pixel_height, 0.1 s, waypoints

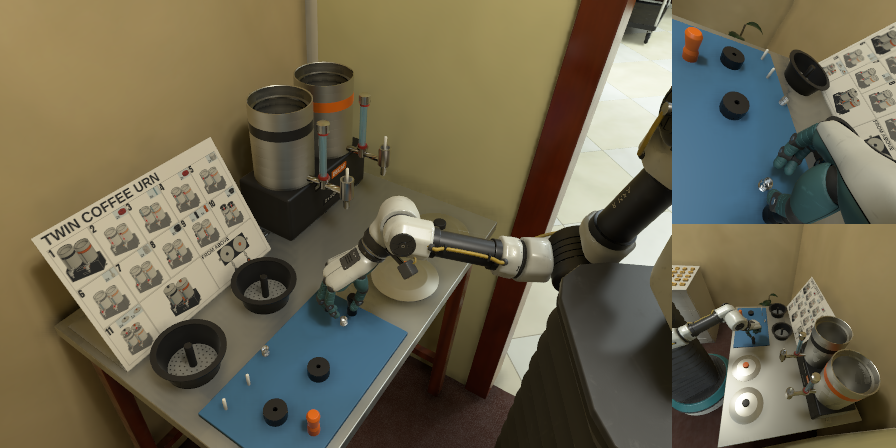R 21 773 669, 0 100 0, -96 0 -26, 23, tips 15 28 124, 23 66 125, 6 66 125, -10 40 66, -21 39 59. Base. Camera 833, 0 64 77, 100 -1 0

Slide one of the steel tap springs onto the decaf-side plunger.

R344314038500500500500t500501500i500500500m500499500r500500500l500500501 B500500500
